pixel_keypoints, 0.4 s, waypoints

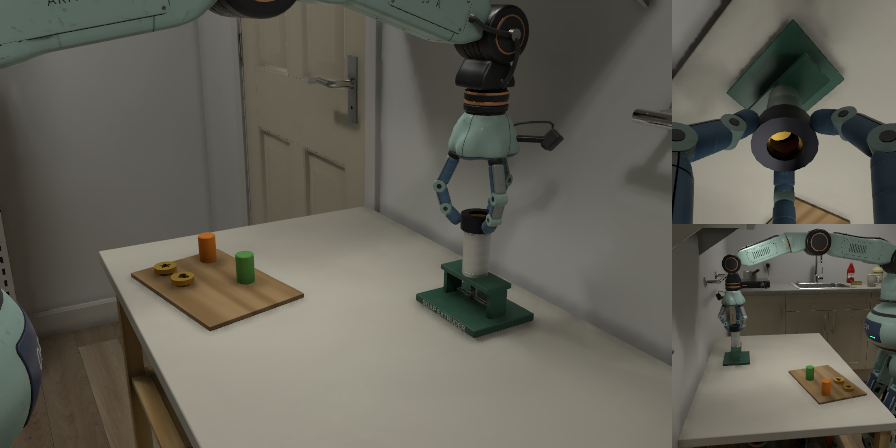R 204 -11 956, 1 95 33, -73 23 -65, 45, tips 0 -30 146, 26 16 146, -27 16 146. Base. Camera 454, -1 -95 -33

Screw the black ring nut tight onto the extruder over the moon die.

R645364500640477512641500487t500496500i502501500m498502500 B500500500
